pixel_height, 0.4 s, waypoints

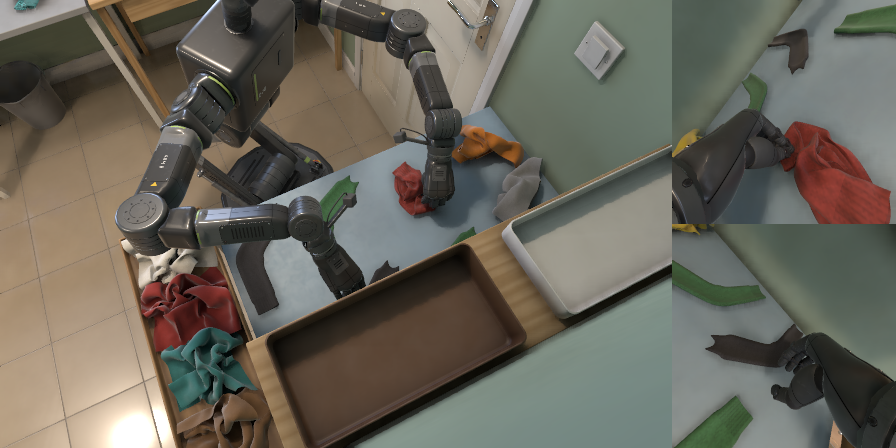R -1 936 263, 0 100 0, 66 0 -75, 30, tips 15 24 124, 21 70 125, 4 69 125, -12 70 122, -27 72 109. L 217 1022 510, 0 100 0, 1 0 100, 0, tips 12 -47 124, 21 -49 125, 2 -48 126, -13 -47 121, -28 -49 110. Base. Camera 1043, -3 92 40, 100 3 0

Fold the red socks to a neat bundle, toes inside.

R346279107500500500501t500500500i500500500m500500500r500500500l500500500 L425193051489495500500t506470485i497518491m503509495r500500500l500500500 B500500500
